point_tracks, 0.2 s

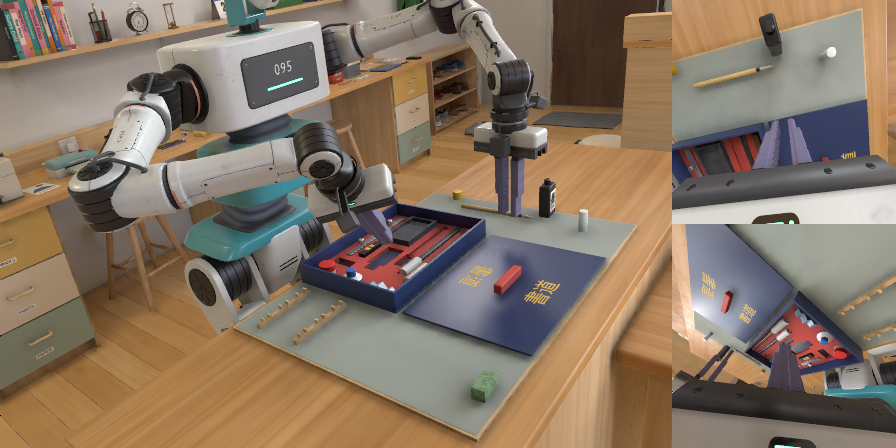R 83 20 965, 42 46 78, -91 25 34, 0. L 347 -31 1122, 13 90 41, 69 21 -69, 16. Base. Camera 554, -14 -90 -41
0: (356.4, 200.2, 0.871)
1: (388.9, 233.1, 0.962)
2: (378.0, 235.9, 0.968)
10: (508.5, 149.9, 1.073)
11: (516.9, 209.2, 1.110)
12: (500.6, 205.7, 1.134)
base: (0.000, 0.000, 0.000)

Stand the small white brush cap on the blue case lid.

0: (356.5, 200.1, 0.871)
1: (389.0, 233.1, 0.962)
2: (378.1, 235.9, 0.969)
10: (535.1, 145.0, 1.077)
11: (543.0, 204.4, 1.112)
12: (526.4, 200.9, 1.138)
